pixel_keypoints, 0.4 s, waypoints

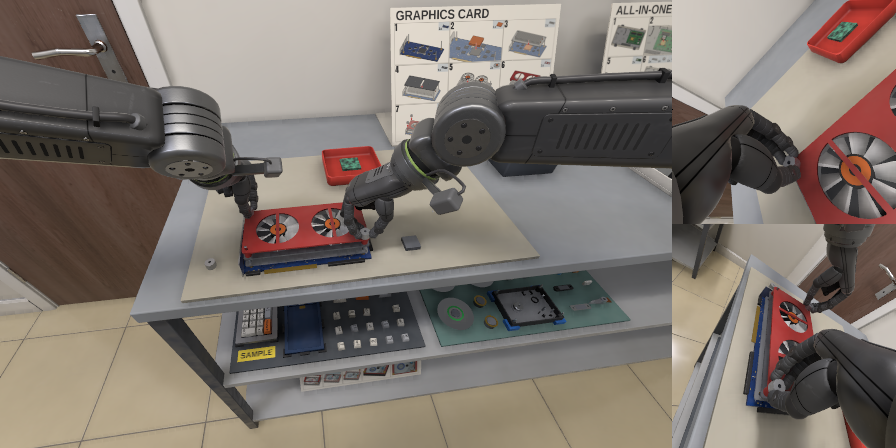R 45 10 444, 2 71 70, -96 -19 22, 8, tips 13 29 104, 20 49 105, 5 49 104, -8 34 49, -18 34 44. L -144 -26 479, 0 72 69, 11 69 -72, 7, tips 13 -29 104, 21 -48 106, 5 -50 105, -8 -34 49, -18 -34 44. Base. Camera 386, 0 -71 -71

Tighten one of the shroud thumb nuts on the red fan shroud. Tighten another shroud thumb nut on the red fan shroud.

R534407497531515488526501506t501512496i499494498m501495498r500501499l500501499 L392374496406477511416470489t501488496i498508497m500506497r500499499l500499499 B500500500
